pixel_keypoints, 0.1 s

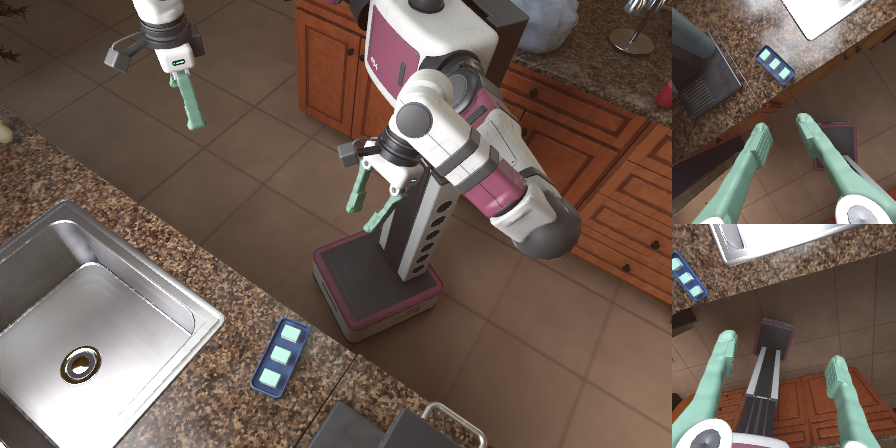R -253 -210 753, -5 56 83, -44 -76 48, 100. L 47 -17 717, -34 71 61, -60 -67 44, 30. Camera 903, 4 -55 -83

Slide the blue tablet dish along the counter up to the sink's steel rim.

R332220500360349501342283500 L542442527510519515519531536
